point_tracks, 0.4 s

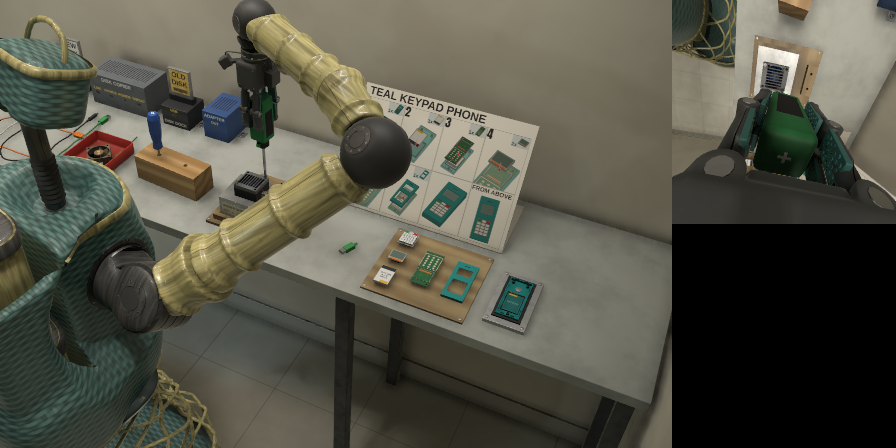R -168 -240 1671, -2 74 67, 53 -56 64, 42. Base. Camera 1192, 1 -76 -65
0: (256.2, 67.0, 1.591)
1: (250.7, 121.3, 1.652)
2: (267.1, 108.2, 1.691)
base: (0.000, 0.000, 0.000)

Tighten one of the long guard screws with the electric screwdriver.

0: (256.7, 69.2, 1.594)
1: (252.6, 122.0, 1.659)
2: (265.9, 111.4, 1.690)
